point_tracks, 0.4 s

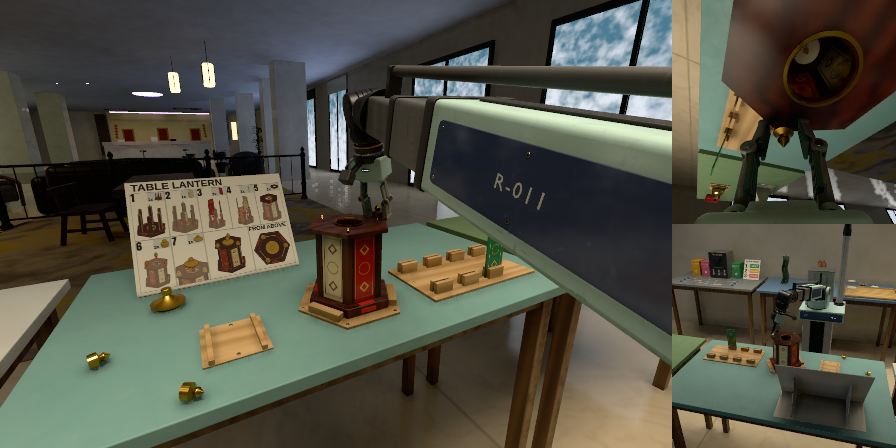R 94 -29 714, 17 87 47, -82 -13 55, 36. Camera 365, -2 -97 -26
0: (369.5, 160.3, 0.658)
1: (386.9, 211.7, 0.698)
2: (365.0, 209.0, 0.729)

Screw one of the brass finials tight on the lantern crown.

0: (377.6, 158.1, 0.684)
1: (387.2, 212.2, 0.702)
2: (366.3, 209.6, 0.730)
